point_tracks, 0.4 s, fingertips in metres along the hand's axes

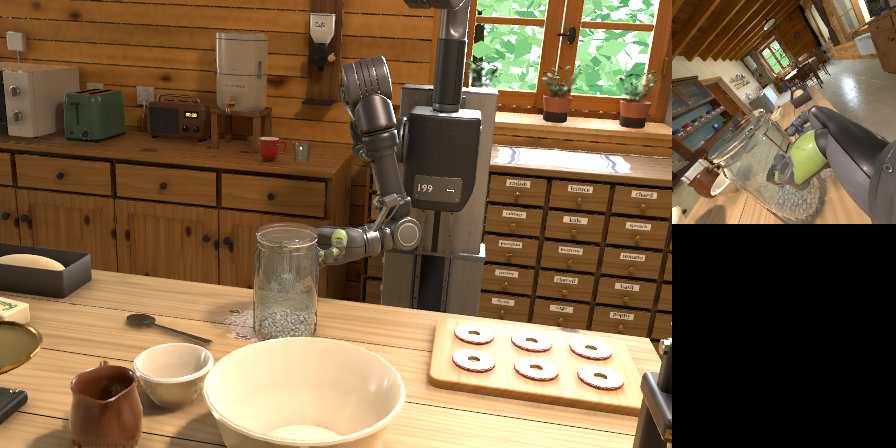R -57 56 1251, -51 40 -77, -86 -18 48, 22, tips 19 25 98, 20 76 97, 6 50 71, -12 47 64, -26 44 58. Camera 558, 5 -95 -29
0: (336.9, 227.2, 1.343)
1: (313.8, 255.5, 1.241)
2: (294.6, 250.8, 1.261)
3 thumb: (0.019, 0.025, 0.098)
4 index: (0.020, 0.076, 0.097)
5 middle: (0.006, 0.050, 0.071)
6 ring: (-0.012, 0.047, 0.064)
7 little: (-0.026, 0.044, 0.058)

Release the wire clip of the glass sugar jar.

0: (336.2, 227.8, 1.341)
1: (311.6, 255.9, 1.240)
2: (295.1, 251.9, 1.258)
3 thumb: (0.019, 0.029, 0.098)
4 index: (0.021, 0.072, 0.097)
5 middle: (0.006, 0.050, 0.070)
6 ring: (-0.012, 0.046, 0.064)
7 little: (-0.025, 0.044, 0.058)
